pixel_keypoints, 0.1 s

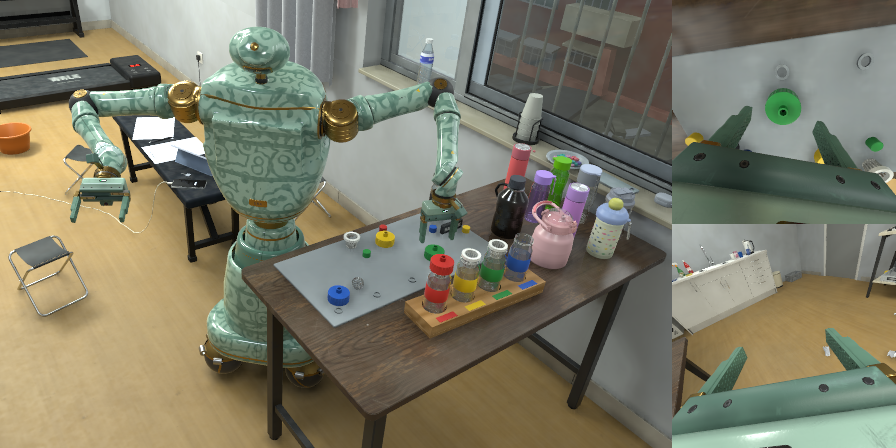R -615 -18 1572, 7 77 -64, -99 1 -10, 110. L 306 39 1847, -5 84 53, -97 9 -24, 85. Base. Camera 1840, 6 -84 -54

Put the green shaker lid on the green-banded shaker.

R271438500 L605473504 B500500500
